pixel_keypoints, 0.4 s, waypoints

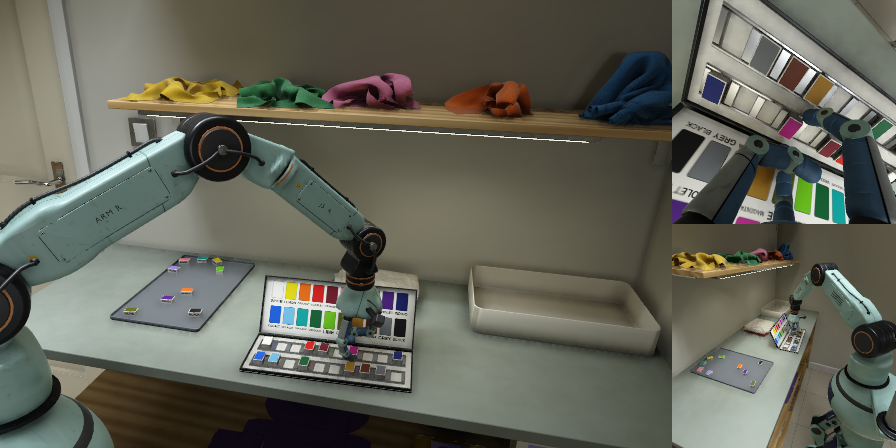R 46 262 1063, -2 93 36, -99 -7 12, 46, tips 0 28 102, 28 16 147, -28 16 147. Base. Camera 1476, 2 -93 -36

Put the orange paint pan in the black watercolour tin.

R487585497500664492474656501t500500500i500500500m499501500 B500500500
